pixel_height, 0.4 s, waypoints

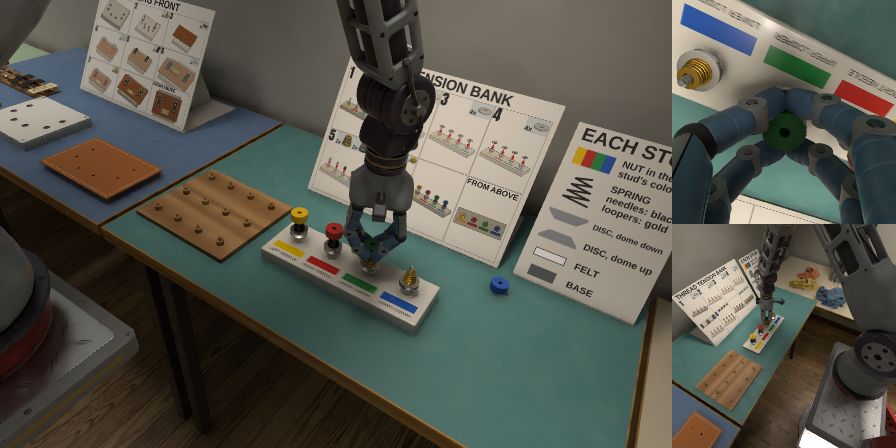R 88 489 568, -1 100 0, -99 -1 11, 0, tips 19 -5 146, 18 8 146, -18 7 146, -18 -6 145. Base. Camera 575, 4 62 79, 100 -6 0

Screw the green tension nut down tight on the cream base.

R371245086499612500500t499515493i500478489m500478488r500519490
